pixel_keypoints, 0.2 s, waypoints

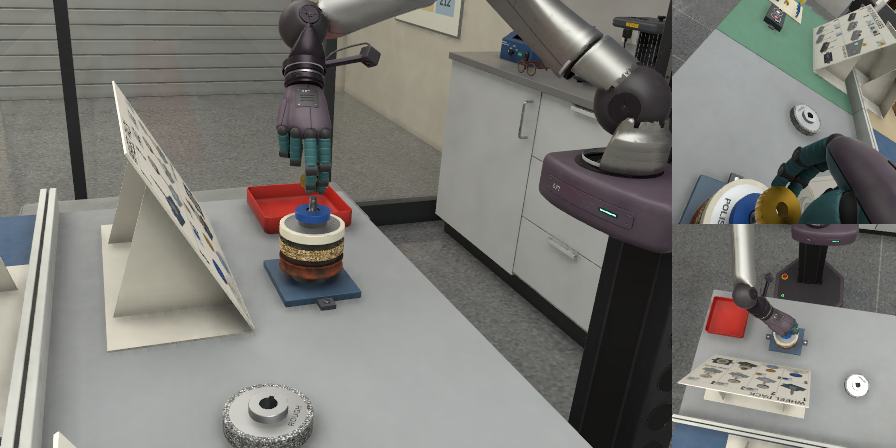R -32 -67 1008, -4 92 39, 10 39 -91, 34, tips 15 21 124, 24 71 125, 6 70 125, -10 43 56, -22 42 51. Base. Camera 504, 5 -92 -39

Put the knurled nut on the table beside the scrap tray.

R479309503480423495472434510t502525493i499488497m499487496r500499500l501499501 B500500500
